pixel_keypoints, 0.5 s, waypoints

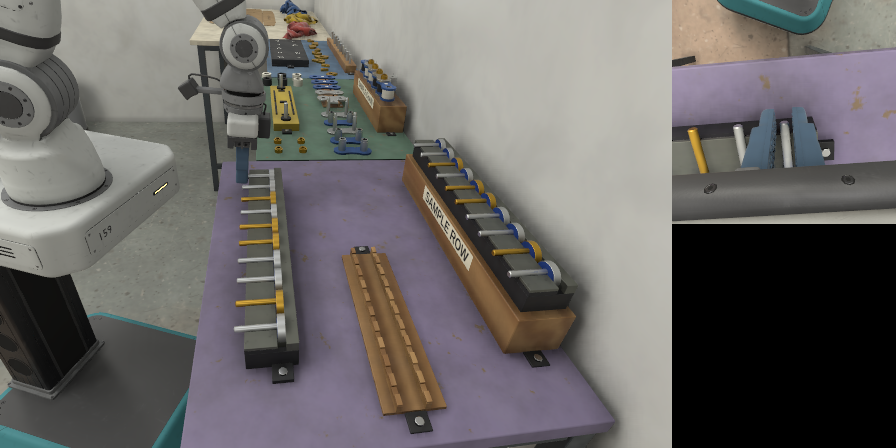R -170 -92 750, -15 82 55, -16 -57 80, 14. Camera 404, 7 -82 -57

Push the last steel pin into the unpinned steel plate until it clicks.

R406284451407402432407375478
